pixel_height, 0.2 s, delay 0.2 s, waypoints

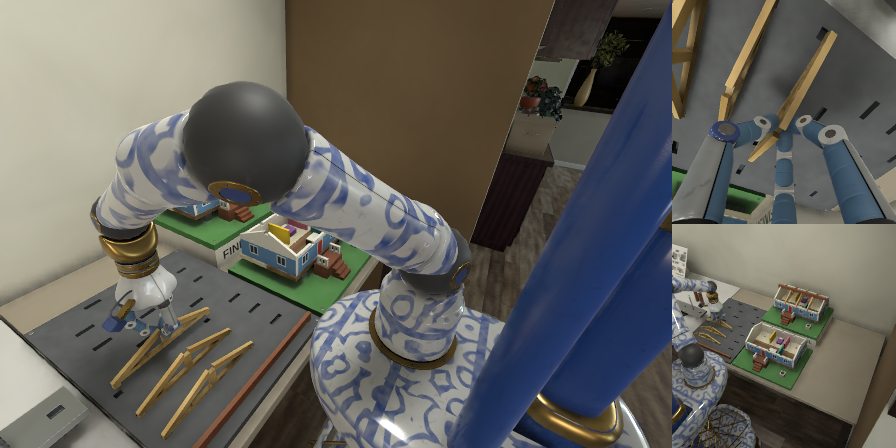R -306 491 396, -1 100 0, -88 -1 48, 4, tips 0 -14 146, 6 5 146, -7 5 145. Base. Camera 558, 3 51 86, 100 -7 0

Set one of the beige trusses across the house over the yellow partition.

R178285137499528500496t500510495i488492492m510493493 B500500500
